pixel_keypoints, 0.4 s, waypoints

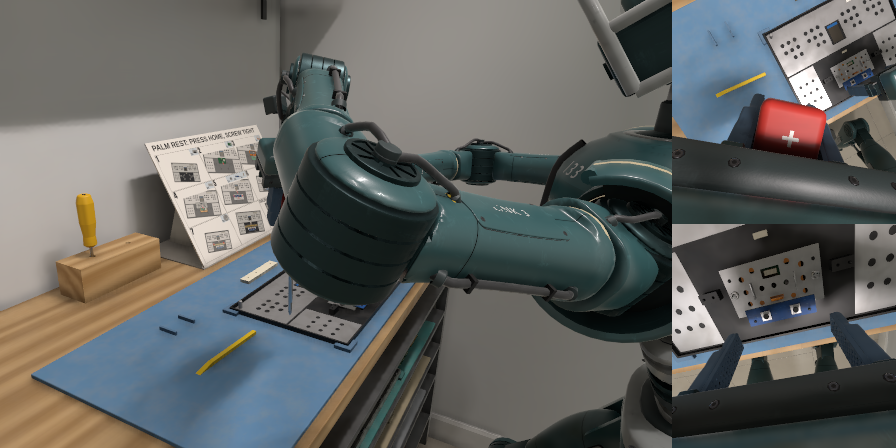R 71 104 912, -4 94 33, 44 -27 85, 93. L -67 -14 686, -22 71 67, 91 -9 40, 42. Base. Camera 458, 5 -94 -33

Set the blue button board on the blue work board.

R539523514523627514544591513 L468382499470481496436485502
